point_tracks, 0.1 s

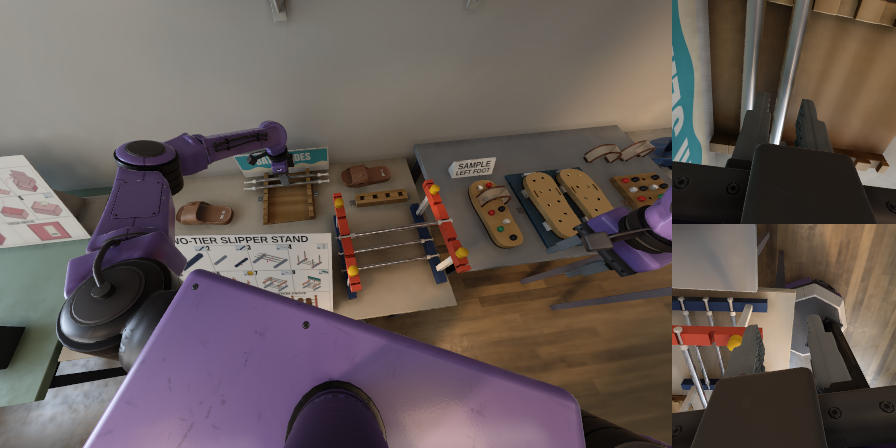R 460 71 447, 0 45 89, 36 83 -42, 40. L -193 -173 861, 0 46 89, 12 88 -45, 26. Base. Head 17 63. Camera 752, 0 -45 -89
0: (638.3, 234.1, 0.339)
1: (554.0, 245.4, 0.459)
2: (577.8, 272.5, 0.434)
10: (277.6, 155.4, 0.754)
11: (284.9, 182.9, 0.850)
12: (284.6, 173.4, 0.871)
base: (0.000, 0.000, 0.000)
head: (0.300, 1.100)

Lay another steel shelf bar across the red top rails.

0: (638.3, 234.2, 0.340)
1: (554.0, 245.4, 0.459)
2: (577.9, 272.5, 0.434)
10: (279.0, 159.9, 0.773)
11: (286.0, 186.2, 0.869)
12: (285.7, 176.9, 0.890)
head: (0.297, 1.099)
